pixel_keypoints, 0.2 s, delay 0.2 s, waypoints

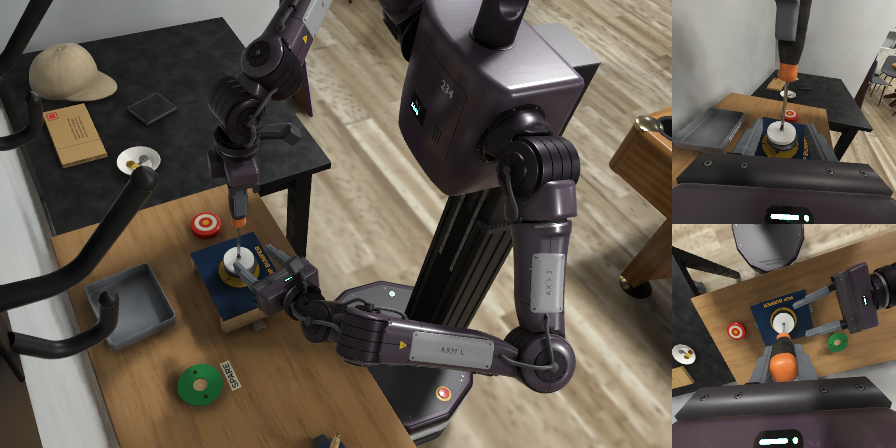R -170 -40 1027, -11 65 75, 31 74 -59, 29. L -148 66 1089, -64 -44 63, 77 -43 48, 60. Base. Camera 1047, 12 -64 -76

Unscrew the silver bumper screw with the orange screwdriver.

R401390502401459493404472510 L458603500437538500401567500 B500500500
